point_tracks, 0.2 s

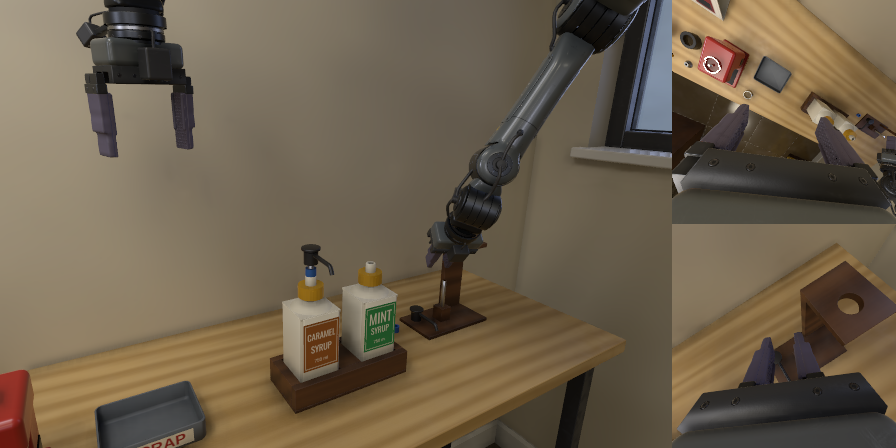R 227 79 953, -13 53 84, 99 2 14, 30. L -245 -106 563, -2 95 31, 62 -23 75, 94. Base. Camera 485, 2 -96 -27
0: (457.9, 231.1, 0.852)
1: (427.0, 258.7, 0.949)
2: (448.4, 258.9, 0.956)
10: (137.0, 42.9, 0.526)
11: (186.3, 138.5, 0.606)
12: (103.1, 146.0, 0.520)
base: (0.000, 0.000, 0.000)

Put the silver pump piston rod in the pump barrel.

0: (468.0, 240.9, 0.860)
1: (433.6, 265.7, 0.957)
2: (453.8, 264.2, 0.969)
10: (137.0, 42.9, 0.526)
11: (186.2, 138.5, 0.606)
12: (103.1, 146.0, 0.520)
